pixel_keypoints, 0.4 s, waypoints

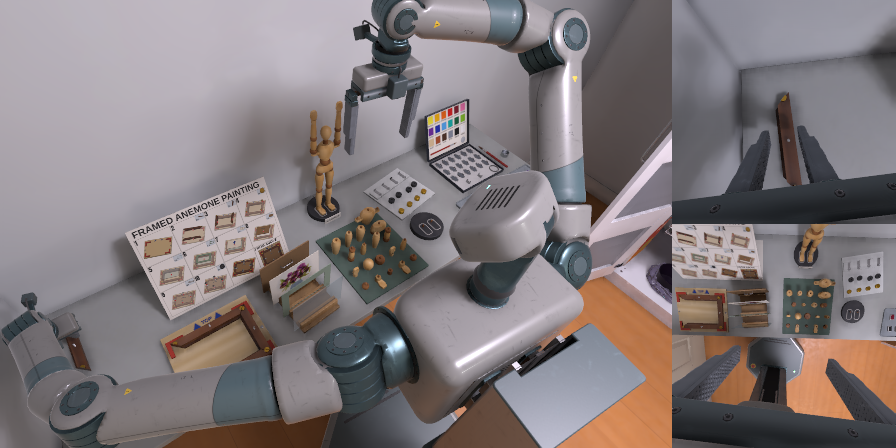R 89 -183 860, -5 65 76, 88 -33 34, 128. L -737 312 1091, -30 32 90, 79 -44 42, 41. Base. Camera 1132, 5 -65 -76

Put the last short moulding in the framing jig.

R548296500 L225675534250669530227687531 B500500500
